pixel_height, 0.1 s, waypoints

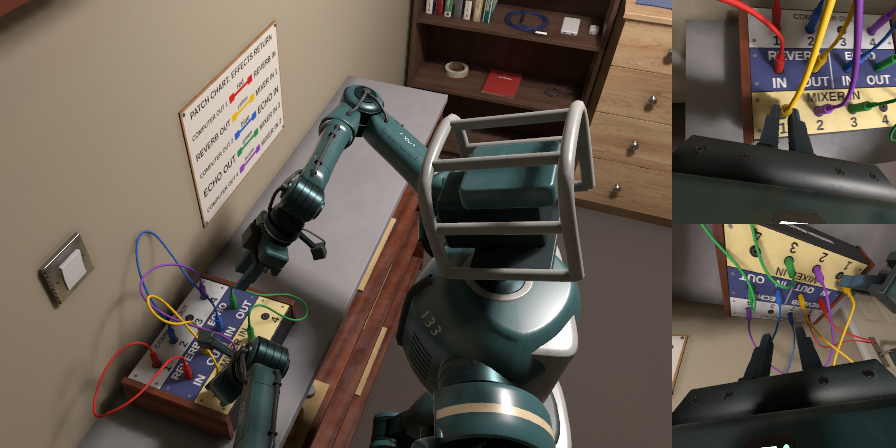R -179 850 753, -56 82 -9, 15 0 -99, 32. L -213 970 607, -47 81 34, 60 0 80, 13. Base. Camera 1078, 0 69 72, 100 1 0

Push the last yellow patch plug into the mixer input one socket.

R242275228500499500500 L223385087500499499488 B500500500
